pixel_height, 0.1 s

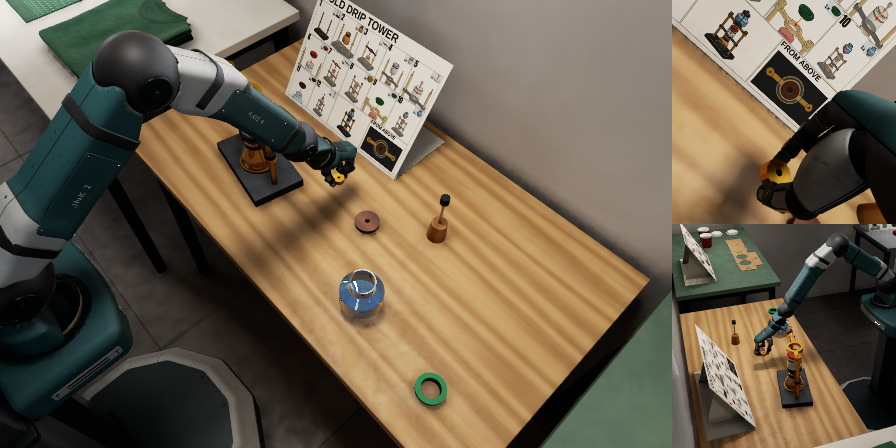R 6 889 739, 0 100 0, 76 0 65, 10, tips 15 30 124, 15 64 125, 7 44 63. Base. Camera 966, 0 82 57, 100 0 0

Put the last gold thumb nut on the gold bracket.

R338161132500500500490t501512496i502487496m500500500 B500500500
